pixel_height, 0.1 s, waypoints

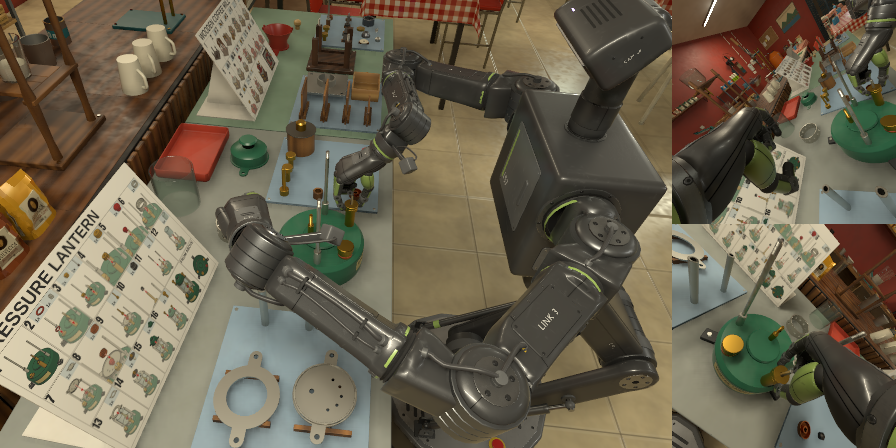R 68 681 746, 0 100 -1, -100 0 -8, 13, tips 10 26 125, 20 64 125, 7 44 73, -10 42 64, -22 40 58. L -106 563 526, -10 93 36, 29 37 -88, 28, tips 16 -17 107, 16 -76 108, 6 -44 74, -10 -40 66, -21 -39 59. Base. Camera 808, 4 71 71, 100 -5 0

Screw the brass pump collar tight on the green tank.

R350203127500500499487t509506498i495496499m500500499r500500500l500500500 L255236245500499500501t500500500m500500499l499500500 B500500500
